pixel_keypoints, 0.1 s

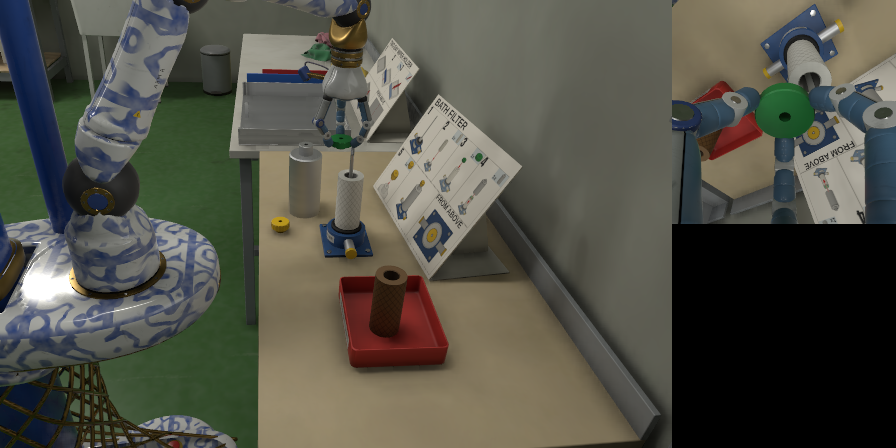R 11 -175 1063, -5 84 53, 83 -26 49, 43, tips 0 -29 146, 26 15 146, -24 14 146. Base. Camera 691, 6 -84 -54

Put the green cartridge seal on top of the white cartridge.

R520275514507364517525358510t500508497i490495496m510494496 B500500500
